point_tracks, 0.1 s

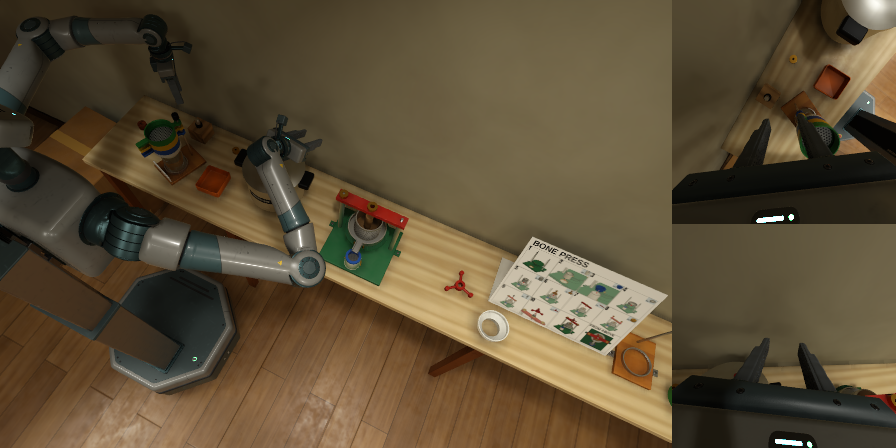R -83 -281 1335, 45 -32 83, 81 53 -23, 53. L -560 -461 1453, -5 46 89, 26 86 -43, 50. Base. Camera 1411, 5 -45 -89
0: (289.8, 143.1, 1.235)
1: (300.8, 131.8, 1.343)
2: (318.7, 142.6, 1.326)
10: (166.9, 66.7, 1.346)
11: (178.6, 100.7, 1.438)
12: (176.7, 86.4, 1.468)
base: (0.000, 0.000, 0.000)

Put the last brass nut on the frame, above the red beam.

0: (290.0, 143.3, 1.235)
1: (301.0, 132.0, 1.343)
2: (318.9, 142.8, 1.326)
10: (167.1, 66.8, 1.346)
11: (178.7, 100.9, 1.438)
12: (176.7, 86.5, 1.468)
base: (0.001, 0.011, 0.000)
